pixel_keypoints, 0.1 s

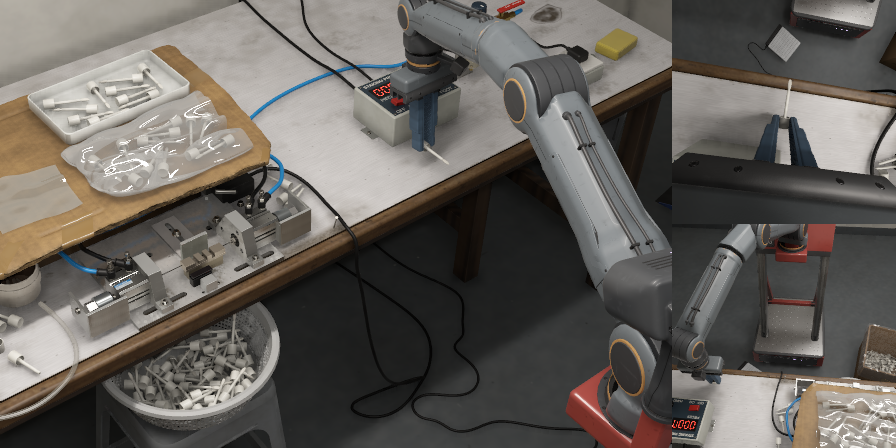R 169 -160 2169, 4 80 60, -78 40 -48, 18. Camera 1383, 3 -75 -67

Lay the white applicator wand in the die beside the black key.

R585294495591371494580381495
